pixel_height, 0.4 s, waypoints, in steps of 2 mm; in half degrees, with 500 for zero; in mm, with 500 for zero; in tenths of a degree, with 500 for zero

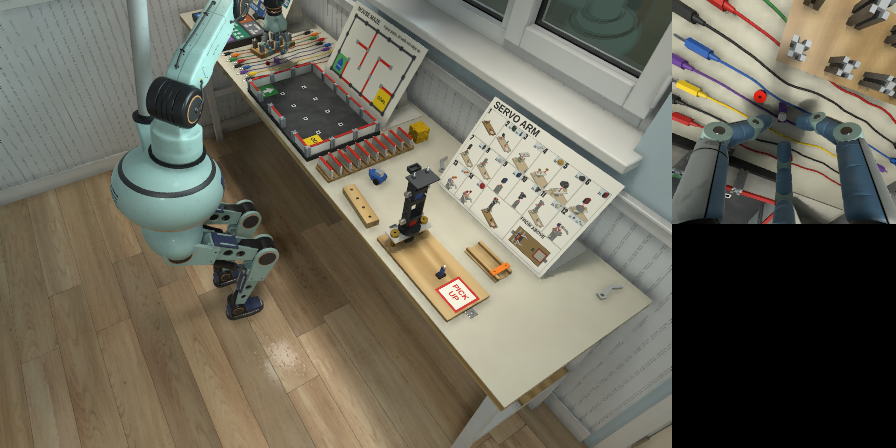R -220 926 1751, -1 100 2, 85 0 53, 32, tips 0 -24 147, 21 12 146, -21 12 146. Base. Camera 1734, 1 75 66, 100 -2 0

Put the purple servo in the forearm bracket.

R276057386500506499500 B500500500
